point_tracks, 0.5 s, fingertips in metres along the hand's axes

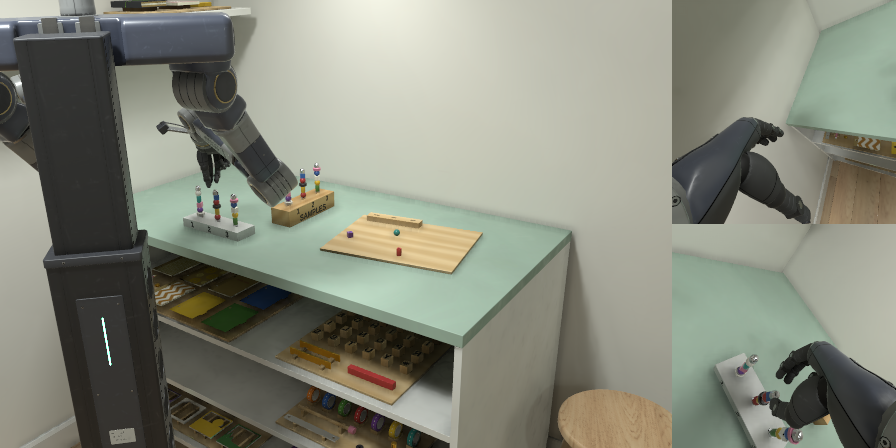R -349 -122 1824, 3 93 36, 13 -36 92, 27, tips 15 26 124, 23 67 125, 6 68 125, -9 40 66, -21 39 59. L -712 -169 1703, 2 93 36, 17 35 -92, 96, tips 15 12 123, 21 -106 124, 4 -106 125, -13 -107 122, -28 -104 102. Base. Camera 683, -2 -93 -36
0: (205.8, 137.3, 1.781)
1: (207.4, 181.9, 1.802)
2: (212.6, 176.9, 1.846)
3 thumb: (0.015, 0.026, 0.124)
4 index: (0.023, 0.067, 0.125)
5 middle: (0.006, 0.068, 0.125)
6 ring: (-0.009, 0.040, 0.066)
7 little: (-0.021, 0.039, 0.059)
10: (53.6, 112.5, 1.661)
11: (56.8, 164.2, 1.650)
12: (66.3, 152.8, 1.757)
13 thumb: (0.015, 0.012, 0.123)
14 index: (0.021, -0.106, 0.124)
15 middle: (0.004, -0.106, 0.125)
16 ring: (-0.013, -0.107, 0.122)
17 little: (-0.028, -0.104, 0.102)
base: (0.000, 0.000, 0.000)

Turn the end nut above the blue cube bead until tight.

0: (209.3, 143.9, 1.787)
1: (211.1, 188.0, 1.811)
2: (215.7, 183.5, 1.849)
3 thumb: (0.015, 0.028, 0.123)
4 index: (0.023, 0.066, 0.125)
5 middle: (0.006, 0.067, 0.125)
7 little: (-0.022, 0.040, 0.059)
10: (53.5, 112.5, 1.661)
11: (56.6, 164.2, 1.650)
12: (66.2, 152.8, 1.757)
